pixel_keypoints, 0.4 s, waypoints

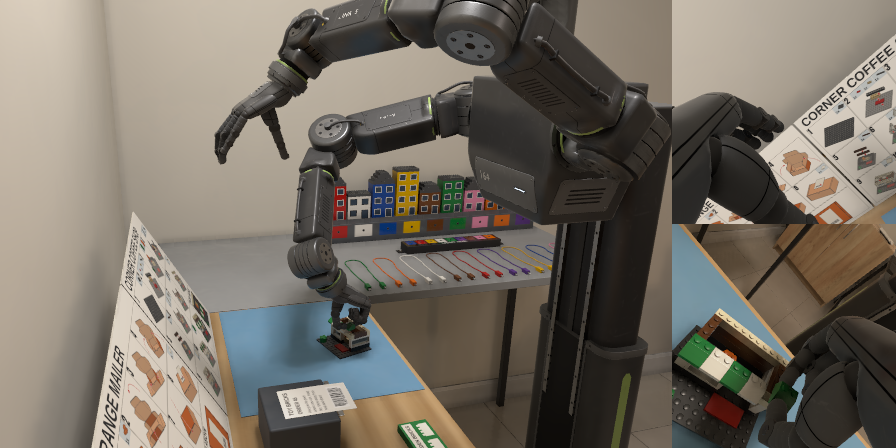R 30 218 1211, -1 96 28, 88 -12 45, 6, tips 15 25 91, 15 49 92, 5 37 54, -8 35 49, -18 35 44. L -131 -110 927, -1 96 29, 96 -7 27, 81, tips 13 10 103, 18 -89 104, 3 -90 105, -11 -90 102, -24 -88 86. Base. Camera 1412, 1 -96 -29

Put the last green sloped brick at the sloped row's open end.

R519579505508661503517659501t500502498i500496498m500500500r500499501l500499501 L415280500448394500385397500 B500500500
